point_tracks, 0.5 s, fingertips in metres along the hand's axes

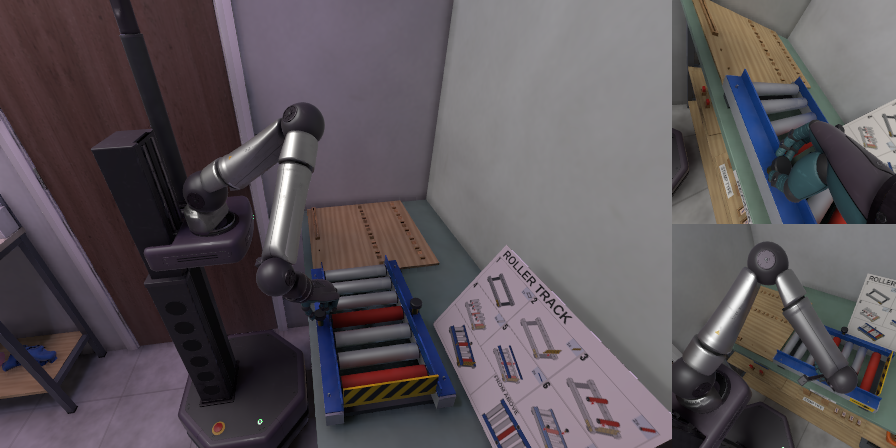R -43 228 821, 3 84 54, 71 -40 58, 22, tips 20 28 124, 23 64 124, 6 66 124, -10 41 57, -22 41 52. Base. Camera 745, -3 -84 -55
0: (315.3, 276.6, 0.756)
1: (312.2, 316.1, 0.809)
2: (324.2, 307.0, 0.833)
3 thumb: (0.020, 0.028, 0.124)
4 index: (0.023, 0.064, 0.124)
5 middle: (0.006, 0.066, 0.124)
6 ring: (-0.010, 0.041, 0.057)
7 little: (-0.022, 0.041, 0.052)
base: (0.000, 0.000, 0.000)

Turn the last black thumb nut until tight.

0: (315.9, 275.8, 0.754)
1: (313.9, 309.4, 0.823)
2: (323.4, 312.7, 0.813)
3 thumb: (0.014, 0.055, 0.114)
4 index: (0.022, 0.054, 0.121)
5 middle: (0.006, 0.053, 0.119)
6 ring: (-0.010, 0.044, 0.055)
7 little: (-0.022, 0.042, 0.051)
